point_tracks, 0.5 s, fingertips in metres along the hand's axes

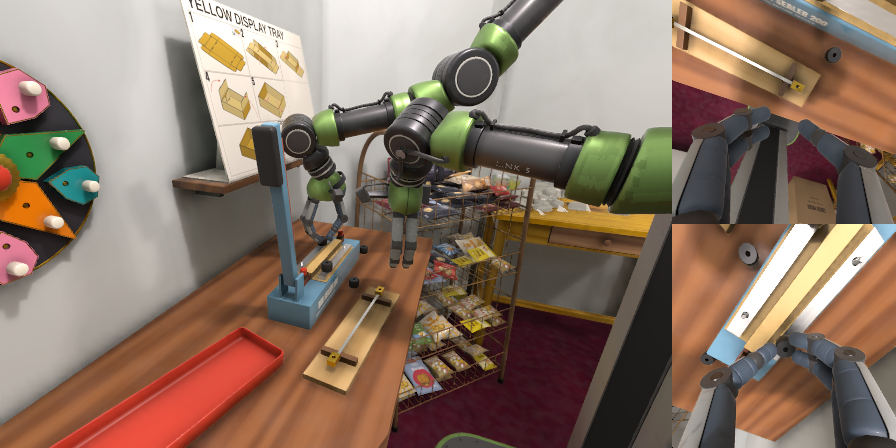R -30 26 775, -8 95 32, -91 6 -41, 14, tips 0 -16 145, 12 14 146, -12 15 146. L 117 56 612, -2 94 35, 9 -35 93, 30, tips 0 24 145, 12 -23 146, -12 -23 146. Base. Camera 382, 2 -94 -35
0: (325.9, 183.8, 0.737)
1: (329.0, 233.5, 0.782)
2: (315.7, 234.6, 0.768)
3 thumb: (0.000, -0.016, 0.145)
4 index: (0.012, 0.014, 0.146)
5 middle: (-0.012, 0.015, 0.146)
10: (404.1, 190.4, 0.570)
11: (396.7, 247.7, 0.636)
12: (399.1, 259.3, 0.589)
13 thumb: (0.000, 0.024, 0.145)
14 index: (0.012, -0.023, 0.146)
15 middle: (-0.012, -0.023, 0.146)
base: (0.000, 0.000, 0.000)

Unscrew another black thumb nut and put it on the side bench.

0: (322.1, 182.6, 0.741)
1: (321.5, 231.7, 0.786)
2: (321.6, 234.6, 0.767)
3 thumb: (0.000, -0.006, 0.141)
4 index: (0.012, 0.009, 0.144)
5 middle: (-0.012, 0.009, 0.144)
10: (404.1, 190.4, 0.570)
11: (396.7, 247.8, 0.635)
12: (399.1, 259.3, 0.589)
